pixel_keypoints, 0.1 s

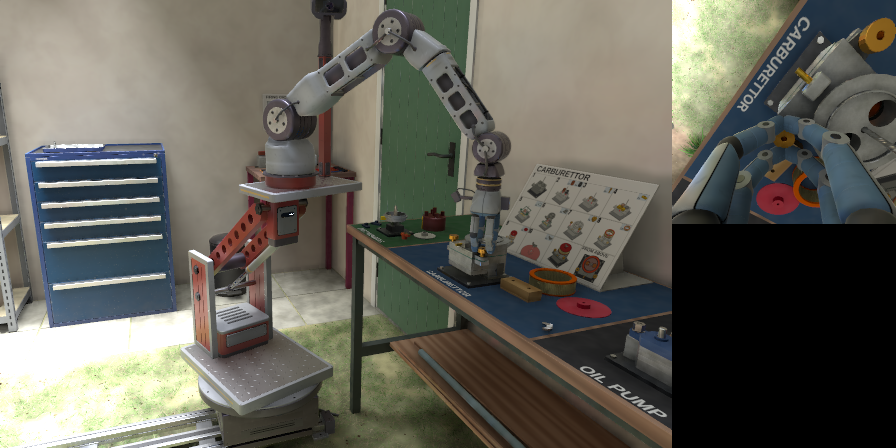R 374 59 1271, -1 97 25, 48 -21 85, 0, tips 19 -4 146, 18 5 146, -18 4 145, -18 -3 145. Base. Camera 473, 1 -97 -25

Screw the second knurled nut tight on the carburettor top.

R649463500642534503648532497t499532477i500456463m500457464r500542464 B500500500
